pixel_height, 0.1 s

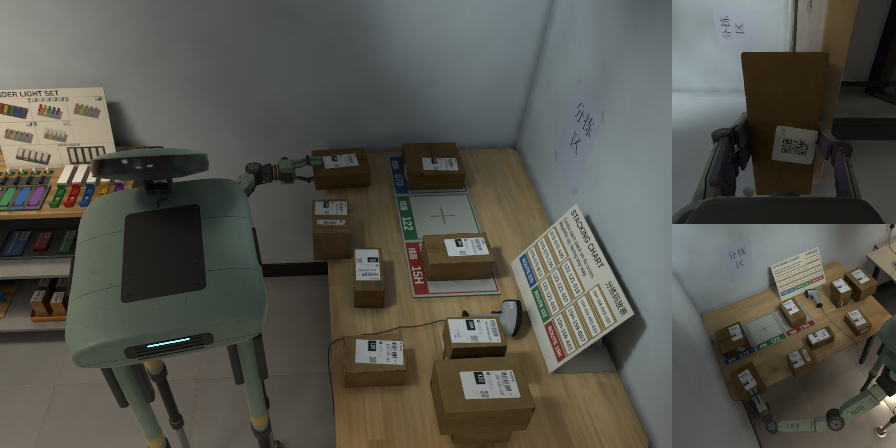R -80 1399 1780, 99 1 12, -1 100 -1, 72. Base. Camera 1438, 0 69 73, 100 1 0

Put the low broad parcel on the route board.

R316164063500500498492 B500500500
